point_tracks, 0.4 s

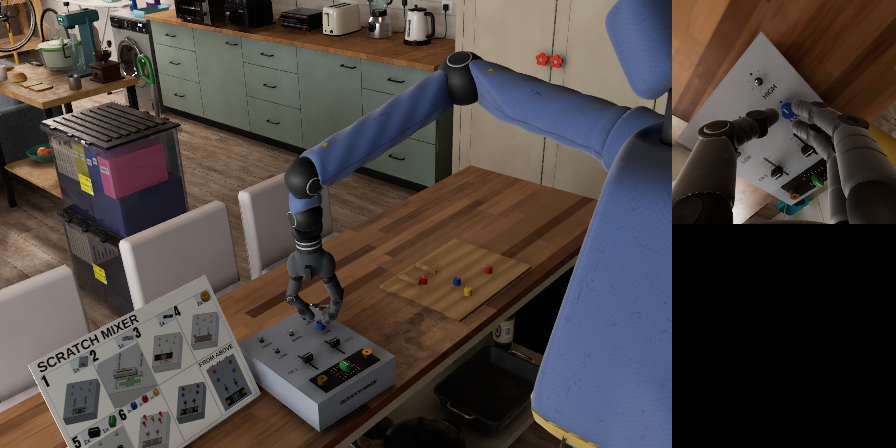R -45 213 1735, 9 89 45, 99 -3 -14, 16, tips 0 -18 175, 15 19 178, -15 22 178. Base. Camera 1087, -5 -89 -45
0: (311.0, 269.0, 1.681)
1: (308.7, 312.5, 1.737)
2: (323.6, 312.4, 1.732)
3: (0.000, -0.018, 0.175)
4: (0.015, 0.019, 0.178)
5: (-0.015, 0.022, 0.178)
base: (0.000, 0.000, 0.000)

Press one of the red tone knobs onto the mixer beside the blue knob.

0: (328.0, 250.5, 1.682)
1: (311.6, 294.4, 1.727)
2: (328.3, 297.9, 1.725)
3: (0.000, -0.022, 0.176)
4: (0.015, 0.021, 0.178)
5: (-0.015, 0.021, 0.178)
